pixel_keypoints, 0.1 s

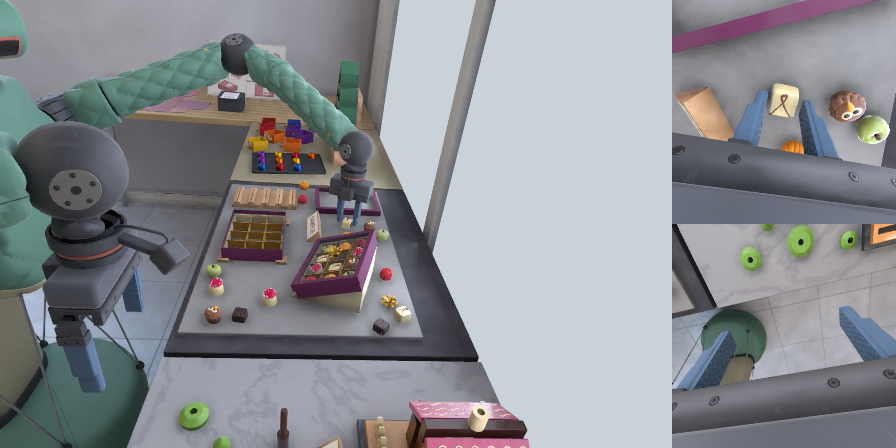R -255 131 478, -9 86 50, 6 51 -86, 110. L 33 -15 1165, -9 86 50, 92 26 -28, 35. Base. Camera 1428, 9 -86 -50

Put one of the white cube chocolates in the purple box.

R259540500300612500255738500 L515433500519494501504488499 B500500500
